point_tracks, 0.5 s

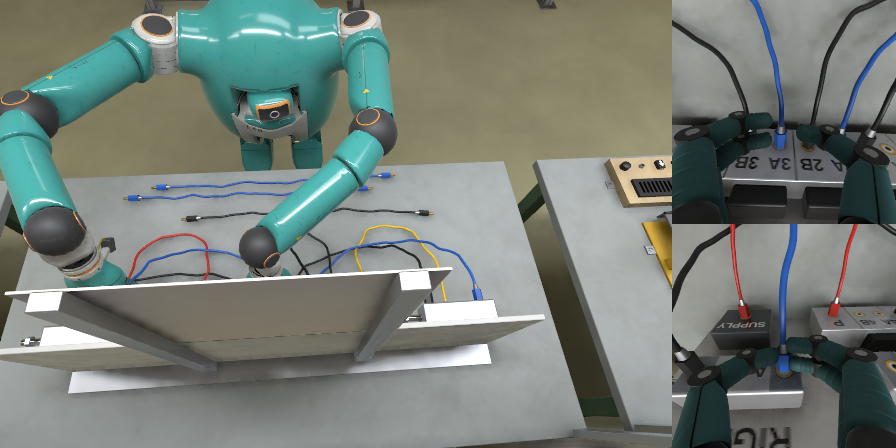R -407 168 735, 1 67 74, 99 -8 7, 8, tips 0 -14 130, 12 10 130, -12 13 132. L -134 174 850, -2 57 82, 100 -4 6, 23, tips 0 21 129, 12 -19 131, -12 -19 131. Base. Camera 931, 3 -44 -90
0: (91.8, 275.1, 0.646)
1: (114.1, 311.8, 0.734)
2: (129.1, 310.3, 0.736)
3: (0.000, -0.014, 0.130)
4: (0.012, 0.010, 0.130)
5: (-0.012, 0.013, 0.132)
10: (267.6, 277.0, 0.752)
11: (283.9, 301.3, 0.851)
12: (264.3, 302.3, 0.849)
13: (0.000, 0.021, 0.129)
14: (0.012, -0.019, 0.131)
15: (-0.012, -0.019, 0.131)
base: (0.000, 0.000, 0.000)

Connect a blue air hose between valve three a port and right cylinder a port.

0: (89.9, 283.1, 0.638)
1: (114.6, 319.5, 0.725)
2: (125.5, 318.5, 0.727)
3: (0.000, 0.006, 0.116)
4: (0.012, -0.006, 0.120)
5: (-0.012, -0.005, 0.121)
10: (267.7, 278.6, 0.752)
11: (284.0, 302.5, 0.852)
12: (264.4, 303.5, 0.850)
15: (-0.012, -0.020, 0.131)
